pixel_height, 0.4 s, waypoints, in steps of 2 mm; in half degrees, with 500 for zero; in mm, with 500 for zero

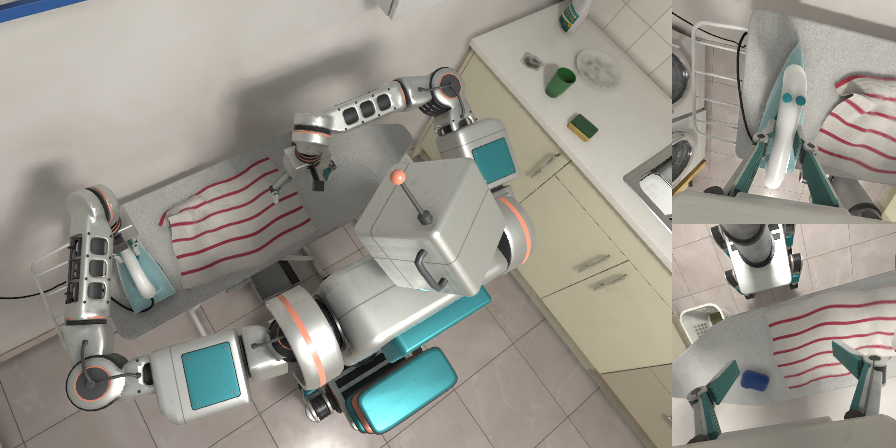R 82 1051 576, 0 100 0, -86 0 -50, 144. L -349 1141 399, 0 100 0, 84 0 55, 28. Camera 2141, 15 90 41, 99 -17 0

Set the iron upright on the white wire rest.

R300188545 L125250505500500500473
